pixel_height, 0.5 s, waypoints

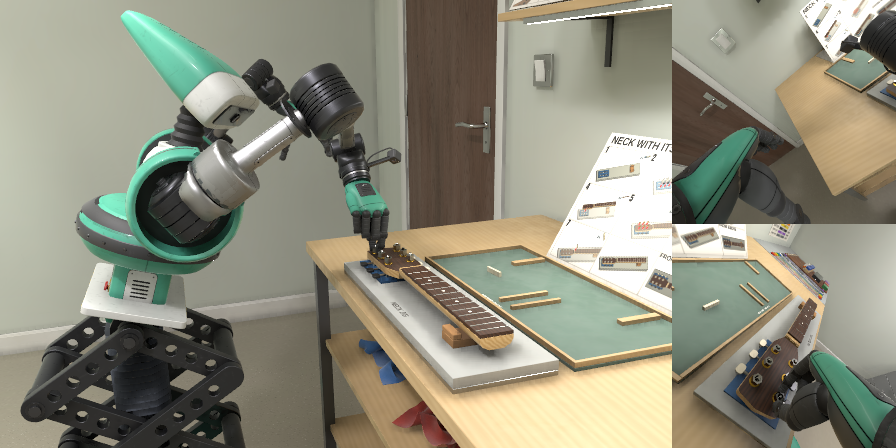R 66 366 1240, 1 100 0, 33 0 -94, 4, tips 14 33 124, 16 58 125, 7 45 63, -10 43 55, -22 42 51. L -83 209 1538, 0 100 0, -97 0 -26, 96, tips 15 12 123, 21 -106 124, 4 -106 125, -13 -107 122, -28 -104 102. Base. Camera 432, -1 25 97, 100 5 0

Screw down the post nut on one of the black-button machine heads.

R376245068500456500509t501494500i499507500m500500503r500497502l500500502 L305153224 B500500500
